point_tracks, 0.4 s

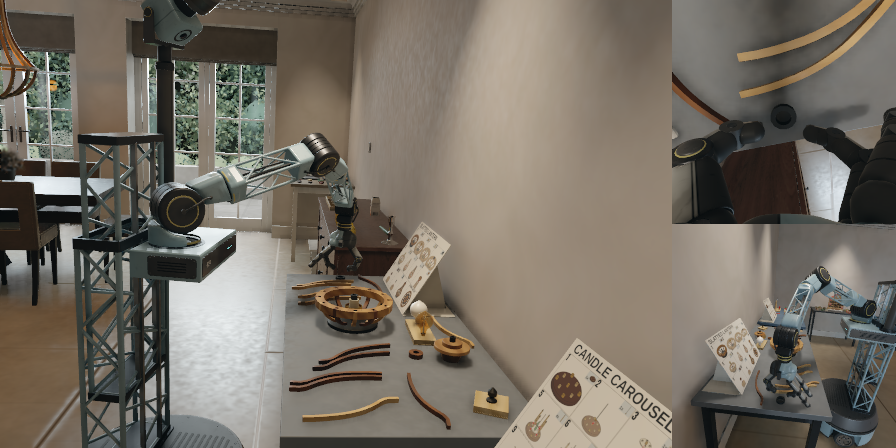R 21 194 2259, -8 98 20, -98 -11 16, 47, tips 0 -36 158, 30 125 157, 0 34 160, -30 124 157. Base. Camera 674, 5 -98 -20
0: (342.1, 241.2, 2.235)
1: (347.6, 269.4, 2.254)
2: (332.2, 267.5, 2.264)
3: (0.000, -0.036, 0.158)
4: (0.030, 0.125, 0.157)
5: (0.000, 0.034, 0.160)
6: (-0.030, 0.124, 0.157)
base: (0.000, 0.000, 0.000)

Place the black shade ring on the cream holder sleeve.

0: (341.8, 244.5, 2.238)
1: (347.3, 272.7, 2.257)
2: (331.8, 270.7, 2.268)
4: (0.030, 0.124, 0.157)
5: (0.000, 0.035, 0.160)
6: (-0.030, 0.125, 0.157)
